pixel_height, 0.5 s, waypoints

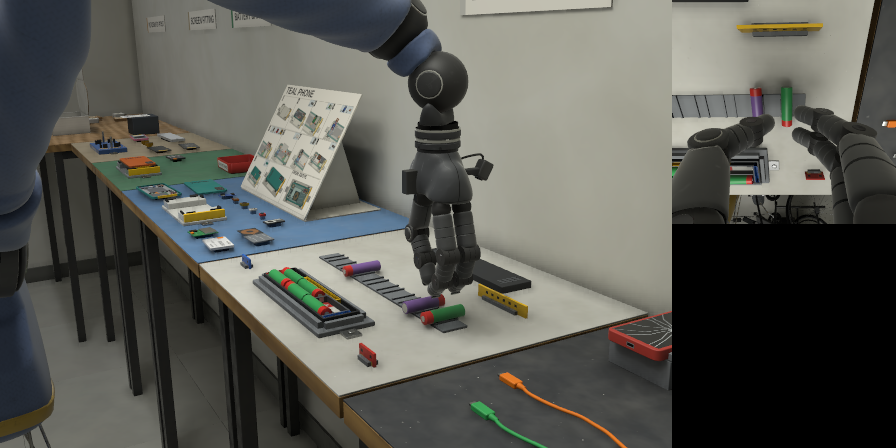R 128 332 962, 0 100 1, 37 1 -93, 22, tips 0 -23 176, 15 21 178, -15 22 178. Base. Camera 402, -1 25 97, 100 3 0

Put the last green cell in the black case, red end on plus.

R442283058499490499501t500501500i500500500m500500500 B500500500
